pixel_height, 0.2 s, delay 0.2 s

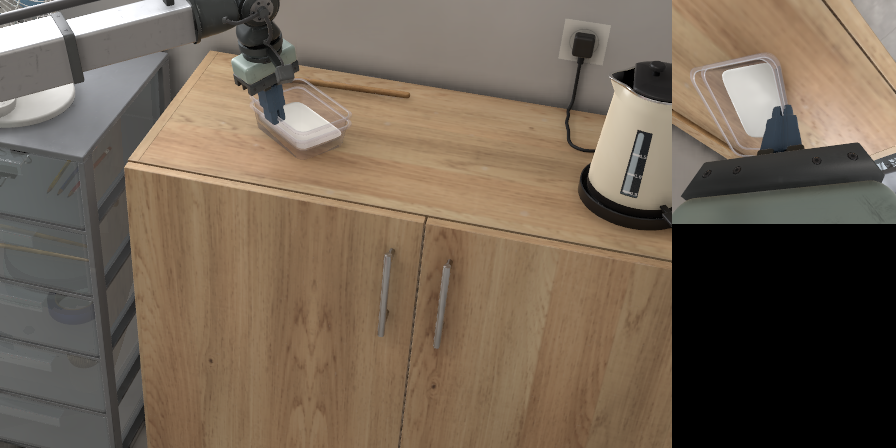R -60 953 1577, 16 98 12, -78 20 -59, 2. Camera 1017, 3 60 80, 100 -4 0

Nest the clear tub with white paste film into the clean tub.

R273113063500500500524
